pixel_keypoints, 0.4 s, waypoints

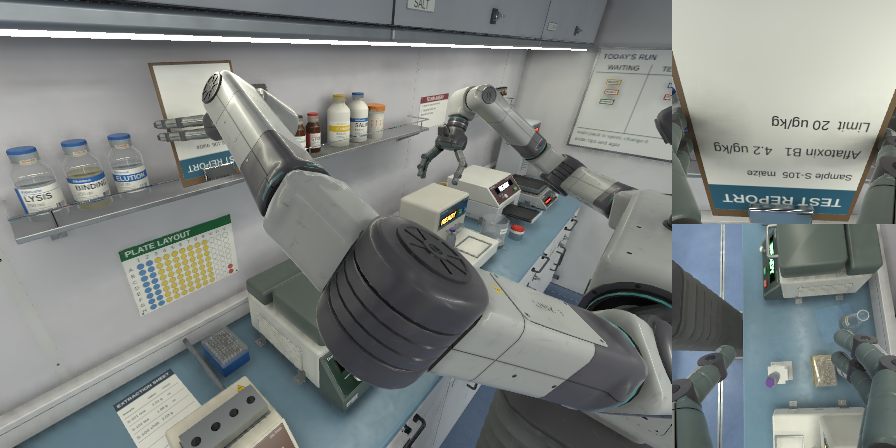R 311 -146 1004, -33 94 6, -71 -29 64, 92, tips 0 -55 146, 12 54 147, -12 54 147. L -270 -205 682, -70 -19 69, 71 -33 63, 126, tips 0 90 136, 12 -88 138, -12 -88 138. Camera 811, 1 -88 -47

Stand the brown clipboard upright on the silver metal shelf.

R614371500620433496583421502t500500500i500501500m500500500 L397348500401343500333357500t500492505i500509505m500507503
